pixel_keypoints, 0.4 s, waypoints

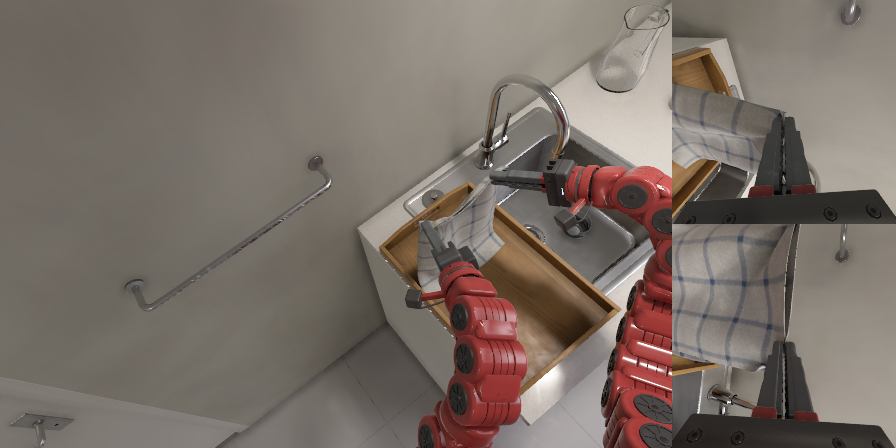R 321 -91 820, -68 -16 71, -43 -69 -57, 2. L 178 10 796, -16 -55 82, -43 -70 -56, 3. Camera 1924, -20 -49 -85

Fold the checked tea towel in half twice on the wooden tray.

R709439547649435541648426546 L603558546581499546584508541
